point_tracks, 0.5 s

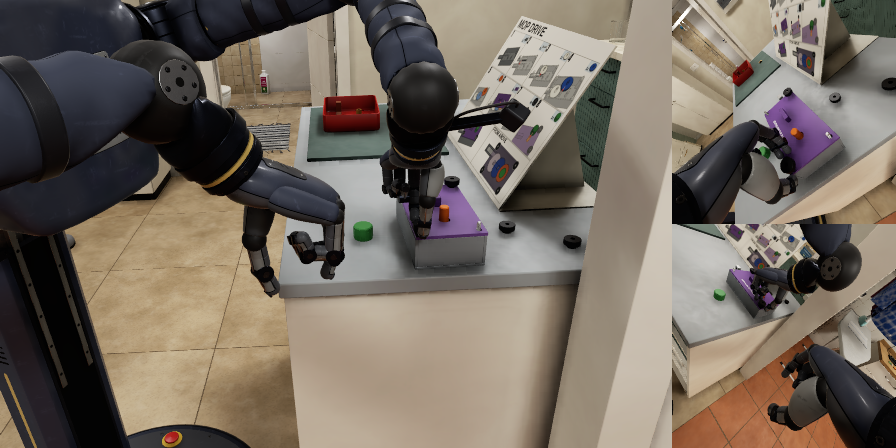R -35 49 528, 4 89 45, 90 -23 36, 27, tips 15 17 124, 15 75 125, 6 43 74, -10 41 66, -21 39 59. L 118 -4 739, 4 89 45, -5 45 -89, 31, tips 15 -24 124, 24 -70 125, 6 -70 125, -10 -41 66, -21 -39 60. Base. Camera 1286, -4 -89 -45
0: (289.6, 157.4, 0.474)
1: (277.1, 279.8, 0.519)
2: (321.5, 267.4, 0.536)
3: (0.015, 0.017, 0.124)
4: (0.015, 0.075, 0.125)
5: (0.006, 0.043, 0.074)
6: (-0.010, 0.041, 0.066)
7: (-0.021, 0.039, 0.059)
10: (423.9, 135.3, 0.685)
11: (423.1, 228.4, 0.716)
12: (419.6, 211.6, 0.762)
13: (0.015, -0.024, 0.124)
14: (0.024, -0.070, 0.125)
15: (0.006, -0.070, 0.125)
16: (-0.010, -0.041, 0.066)
17: (-0.021, -0.039, 0.060)
base: (0.000, 0.000, 0.000)

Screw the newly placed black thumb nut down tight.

0: (289.2, 157.5, 0.474)
1: (276.9, 279.9, 0.519)
2: (321.1, 267.5, 0.536)
3: (0.015, 0.018, 0.124)
5: (0.006, 0.043, 0.073)
7: (-0.021, 0.038, 0.059)
10: (423.4, 135.5, 0.685)
11: (422.4, 227.1, 0.720)
12: (419.6, 213.1, 0.758)
13: (0.015, -0.028, 0.125)
14: (0.024, -0.066, 0.126)
15: (0.006, -0.065, 0.125)
17: (-0.021, -0.039, 0.059)
